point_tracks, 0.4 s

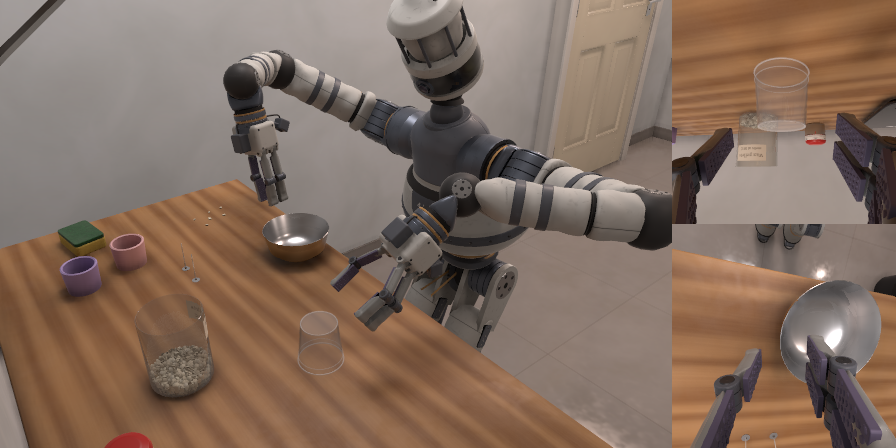R -138 -63 1158, 19 92 34, 69 12 -72, 40. L 27 115 856, -72 69 -1, 42 43 -80, 88. Camera 616, -3 -87 -49
0: (254.2, 135.8, 1.118)
1: (259.5, 191.2, 1.180)
2: (277.0, 193.6, 1.137)
10: (408.9, 243.9, 0.857)
11: (369.1, 318.3, 0.812)
12: (337.3, 280.4, 0.899)

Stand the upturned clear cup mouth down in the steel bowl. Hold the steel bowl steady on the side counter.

0: (255.4, 140.7, 1.121)
1: (261.7, 195.9, 1.180)
2: (276.9, 198.1, 1.143)
10: (402.4, 250.2, 0.857)
11: (360.7, 323.2, 0.816)
12: (332.0, 287.3, 0.896)
